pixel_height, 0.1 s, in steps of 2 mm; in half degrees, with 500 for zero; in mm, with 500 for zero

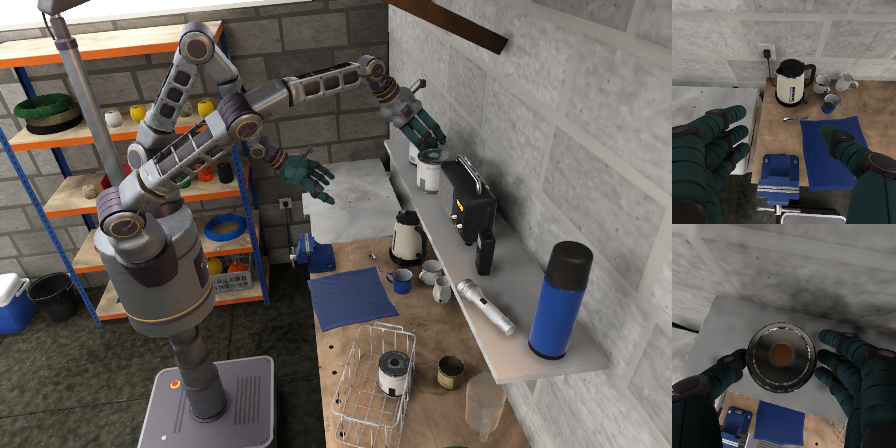R 266 714 1557, 54 82 20, 35 0 -94, 114, tips 0 -73 232, 37 70 234, 0 70 234, -37 70 234. L -113 994 1715, 71 69 12, 15 1 -99, 126, tips 0 78 232, 37 -75 234, 0 -76 234, -37 -76 234. Camera 2273, -4 56 82, 100 7 0

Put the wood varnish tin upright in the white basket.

R422138779500500500479t500512500i500488500m500488500r500488500 L326189640500500500501t500501500i500500500m500500500r500500500
